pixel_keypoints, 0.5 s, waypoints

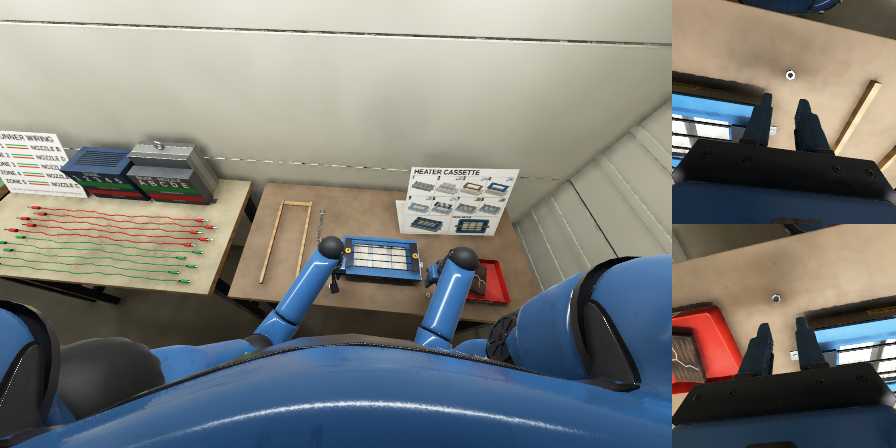R 351 217 812, -1 53 85, -100 -8 4, 30. L -12 188 828, 0 53 85, -100 -8 5, 30. Base. Camera 893, 0 -53 -85

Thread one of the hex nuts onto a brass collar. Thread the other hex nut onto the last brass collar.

R607584536600599531587598532 L492569536487585532499586532 B500500500
